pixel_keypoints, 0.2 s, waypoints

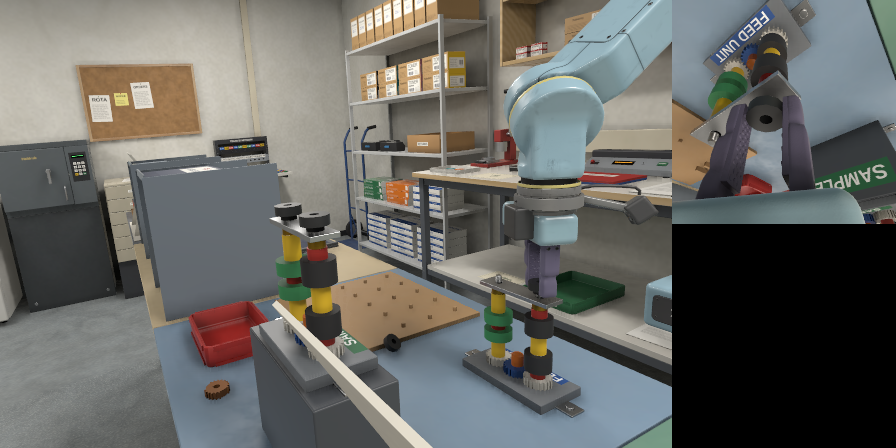R 241 70 515, 7 97 21, 3 21 -98, 24. Camera 344, -8 -97 -22

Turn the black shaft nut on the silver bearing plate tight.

R704434504702580495700597514
